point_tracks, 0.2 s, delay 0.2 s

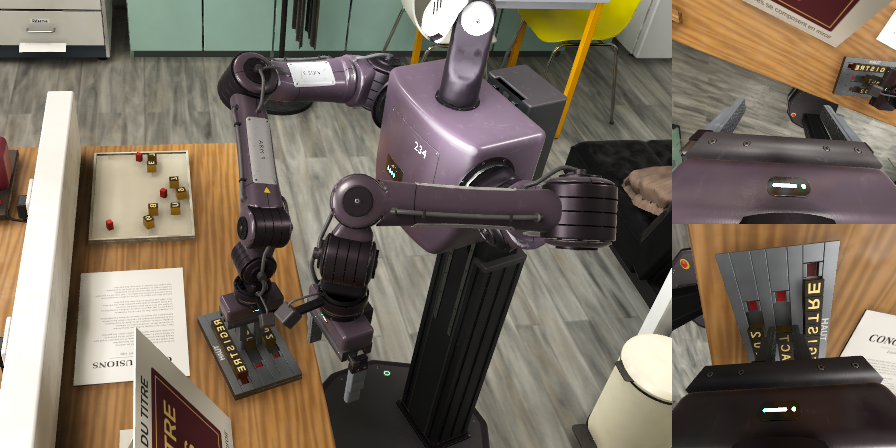R -166 224 1540, -10 76 64, -89 22 -40, 21. L -5 204 1168, -10 76 64, -45 -61 65, 110. Base. Camera 2029, 10 -76 -64
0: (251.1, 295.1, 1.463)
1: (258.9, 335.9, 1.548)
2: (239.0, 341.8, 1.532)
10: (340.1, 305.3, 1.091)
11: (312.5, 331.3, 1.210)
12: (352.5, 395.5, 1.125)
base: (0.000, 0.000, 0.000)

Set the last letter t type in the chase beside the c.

0: (250.7, 296.2, 1.467)
1: (253.4, 338.3, 1.548)
2: (243.7, 341.2, 1.540)
10: (340.3, 305.3, 1.091)
11: (312.6, 331.3, 1.210)
12: (352.6, 395.4, 1.125)
